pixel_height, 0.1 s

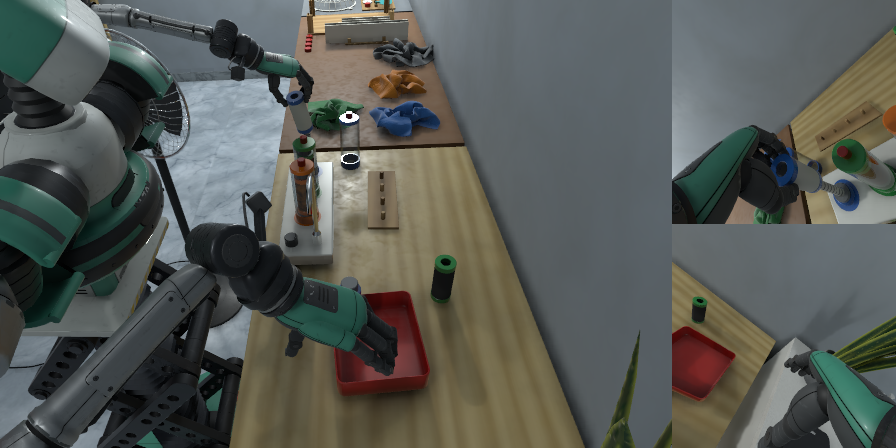R -19 502 332, 0 100 0, 100 0 0, 96, tips 15 -12 123, 21 106 124, 4 106 125, -13 107 122, -28 104 102. L -127 529 1071, 16 96 23, -98 19 -10, 36, tips 15 -22 124, 21 -74 125, 4 -73 125, -12 -68 122, -28 -70 109. Base. Camera 806, -3 66 75, 100 4 0

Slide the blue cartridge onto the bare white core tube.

R338347304t500500500 L296098277500500500485t501484496i499510498m500507498r500500500l500500500 B500500500
